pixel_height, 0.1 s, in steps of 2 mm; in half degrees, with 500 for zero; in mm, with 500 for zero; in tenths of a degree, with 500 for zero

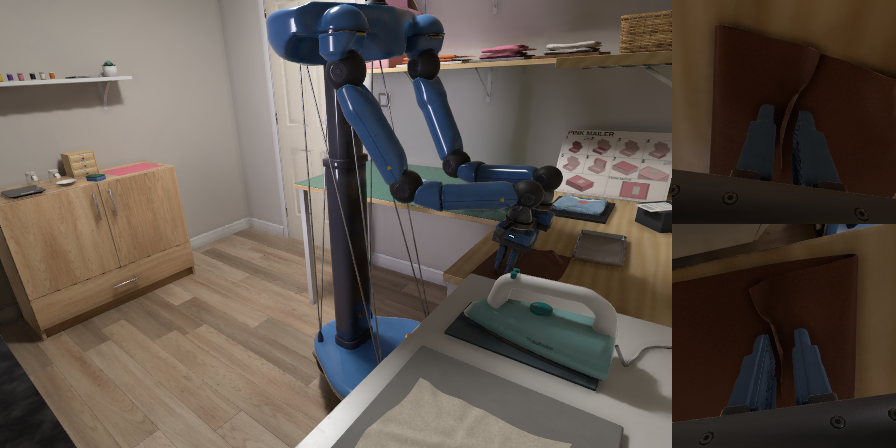R 449 545 1016, -14 98 11, -75 -18 64, 20. L 568 545 1148, -13 99 11, 75 17 -64, 19. Base. Camera 1380, -2 36 93, 100 6 0

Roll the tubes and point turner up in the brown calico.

R503262421498500496502 L524242421498500497500 B500500500
